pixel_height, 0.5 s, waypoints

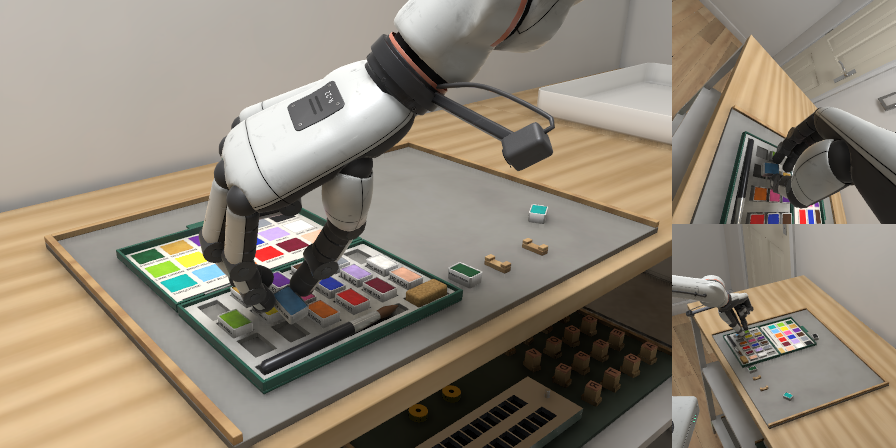R -48 277 502, -14 94 31, -96 -5 -28, 13, tips 21 49 176, 34 85 178, 9 82 177, -14 59 84, -31 58 76. Base. Camera 339, 0 41 91, 100 1 0

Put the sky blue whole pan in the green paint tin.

R283282060501504507487t502503499i499495498m500500500r500500500l501500500 B500500500
